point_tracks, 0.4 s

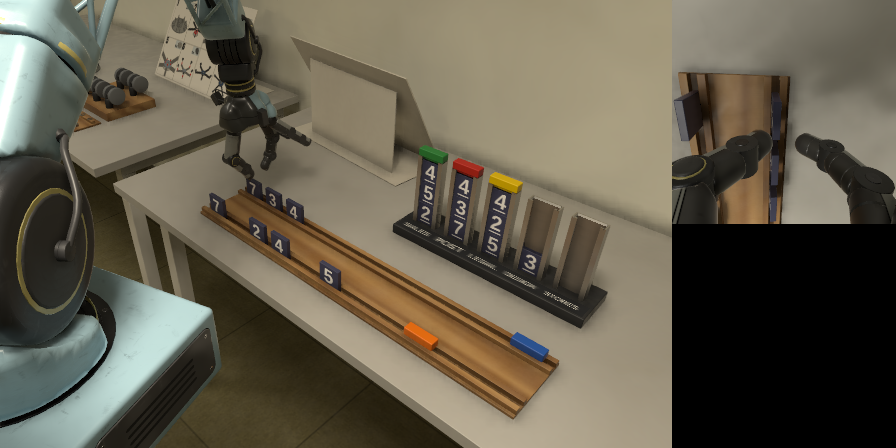R -174 -129 1229, 8 78 63, 69 -49 52, 21, tips 0 -24 176, 30 123 159, 0 21 178, -30 125 157. Camera 678, 0 -83 -56
0: (245.7, 115.3, 1.154)
1: (248.3, 168.5, 1.218)
2: (262.8, 160.2, 1.240)
3: (0.000, -0.024, 0.176)
4: (0.030, 0.123, 0.159)
5: (0.000, 0.021, 0.178)
6: (-0.030, 0.125, 0.157)

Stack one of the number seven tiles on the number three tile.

0: (241.7, 116.7, 1.158)
1: (244.4, 169.6, 1.223)
2: (259.0, 161.2, 1.245)
3: (0.000, -0.024, 0.175)
4: (0.030, 0.125, 0.157)
5: (0.000, 0.021, 0.177)
6: (-0.030, 0.124, 0.158)
